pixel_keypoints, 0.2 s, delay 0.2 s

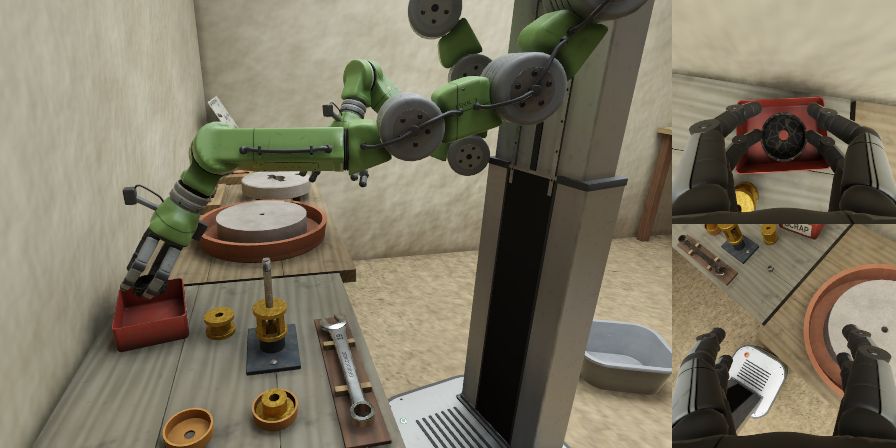R -8 -109 962, -28 94 -16, -78 -13 61, 126, tips 18 -74 147, 18 74 147, -18 74 147, -18 -74 147. L -328 91 713, -55 83 13, -29 -33 90, 50, tips 18 33 146, 18 -33 146, -18 -34 146, -18 34 147. Base. Camera 425, -1 -93 -36

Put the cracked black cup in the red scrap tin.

R510356500522430500472424500 L342496504309569507303599501t500501500i500500500m500508498r500492499 B500500500
